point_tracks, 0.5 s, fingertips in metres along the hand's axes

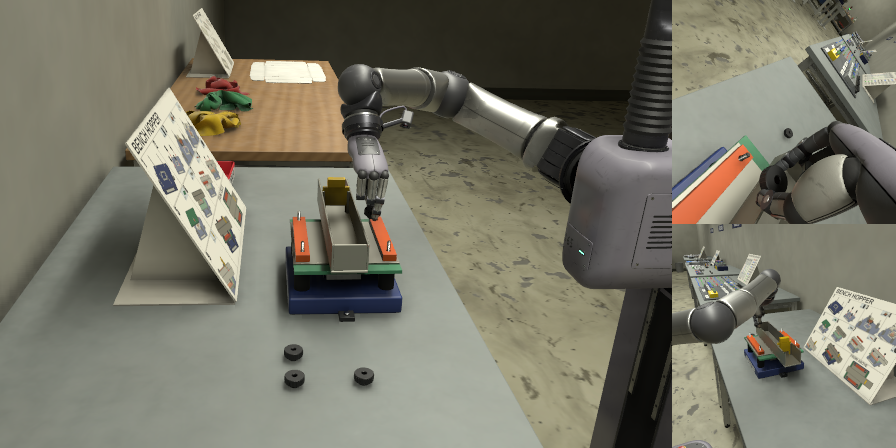R 59 -23 1030, -4 93 38, 15 38 -91, 11, tips 12 24 104, 12 56 105, 5 38 52, -9 36 47. Base. Camera 522, 4 -92 -38
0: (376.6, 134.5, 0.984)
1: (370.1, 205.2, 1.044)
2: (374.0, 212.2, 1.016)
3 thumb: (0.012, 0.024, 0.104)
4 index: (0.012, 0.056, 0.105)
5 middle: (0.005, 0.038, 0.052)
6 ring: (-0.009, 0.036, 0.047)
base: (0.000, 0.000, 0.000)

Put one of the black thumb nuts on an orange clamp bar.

0: (378.9, 126.0, 1.036)
1: (371.0, 195.0, 1.089)
2: (378.2, 198.7, 1.074)
3 thumb: (0.013, 0.037, 0.100)
4 index: (0.014, 0.043, 0.101)
5 middle: (0.005, 0.038, 0.053)
6 ring: (-0.009, 0.035, 0.047)
